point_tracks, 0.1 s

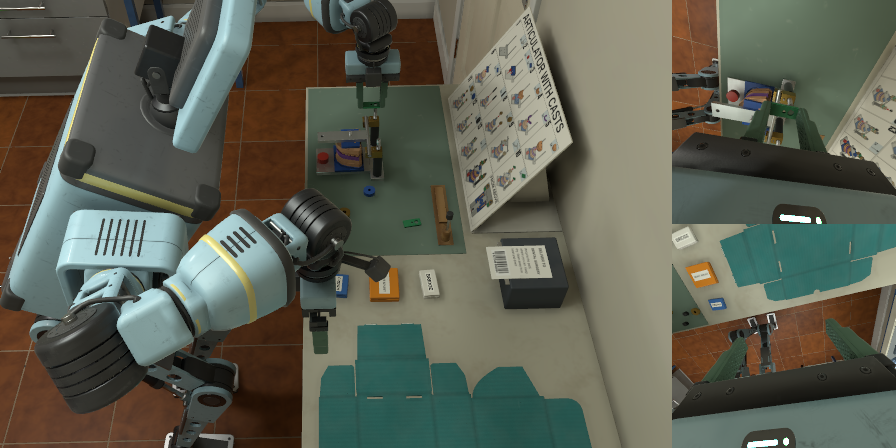R -23 131 1088, 1 63 78, 2 78 -63, 110. L 77 -267 1582, 2 63 78, 100 -4 1, 37. Base. Camera 1206, -1 -63 -78
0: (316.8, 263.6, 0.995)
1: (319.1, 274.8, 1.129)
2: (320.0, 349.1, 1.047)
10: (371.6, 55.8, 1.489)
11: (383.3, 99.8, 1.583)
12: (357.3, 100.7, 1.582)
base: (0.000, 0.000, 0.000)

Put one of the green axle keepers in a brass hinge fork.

10: (372.0, 57.9, 1.492)
11: (381.6, 101.7, 1.586)
12: (359.7, 102.6, 1.586)
